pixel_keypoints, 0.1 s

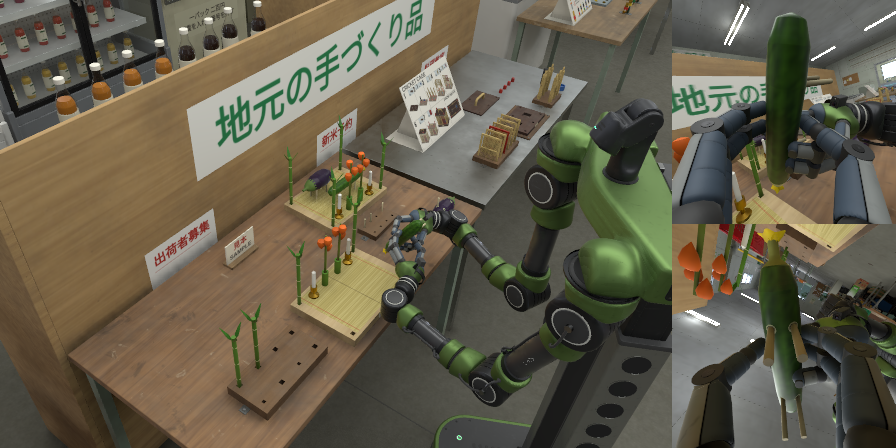R 199 45 1791, -65 45 -61, 62 78 -10, 34, tips 0 -26 145, 12 26 147, -12 26 147. L 210 39 1759, -7 -89 44, 90 13 41, 31, tips 0 24 145, 12 -25 146, -12 -24 147. Base. Camera 1372, 3 -77 -64

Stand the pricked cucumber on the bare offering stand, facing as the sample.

R589490507560503508574526507t500495500i500505500m500505500 L573573499573519498563517501t500483494i500512497m500513496 B500500500
